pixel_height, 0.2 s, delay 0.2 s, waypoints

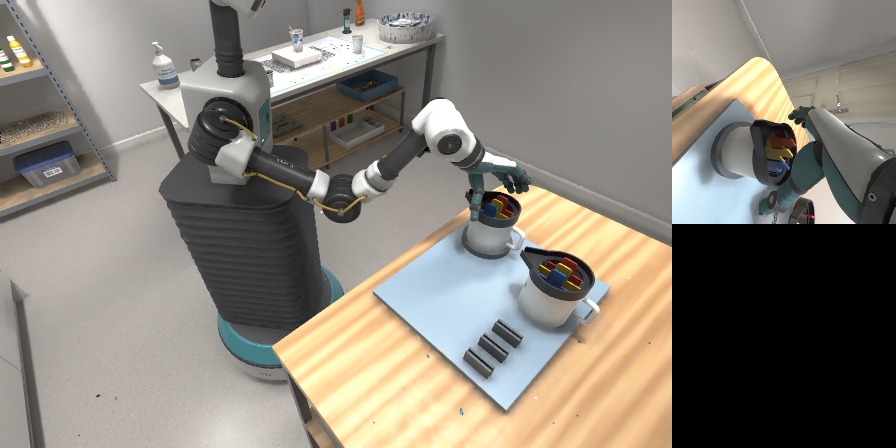R 318 519 601, 29 87 -40, 79 1 61, 96, tips 15 -25 116, 21 119 116, 4 120 117, -13 120 113, -28 115 94. Base. Camera 647, -4 68 73, 100 6 0

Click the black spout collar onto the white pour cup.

R496197146500499500500t500500500i500500500m500500500r500500500l500502499 B500500500
